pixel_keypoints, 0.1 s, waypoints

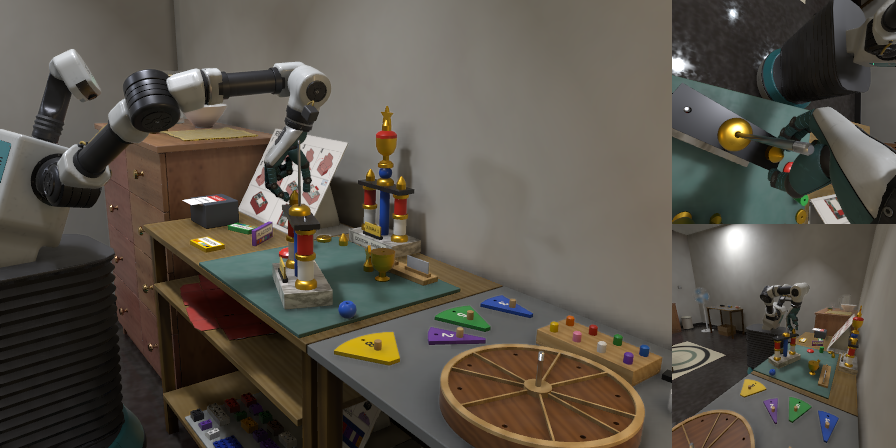R -88 -72 1293, 32 85 42, -94 34 1, 32, tips 15 24 124, 23 70 125, 6 71 125, -10 40 66, -22 39 60. Base. Camera 1210, 0 -96 -27

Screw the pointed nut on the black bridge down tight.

R439381502468450502449461502t500505500i500498500m500493500r500500499l500500500 B500500500
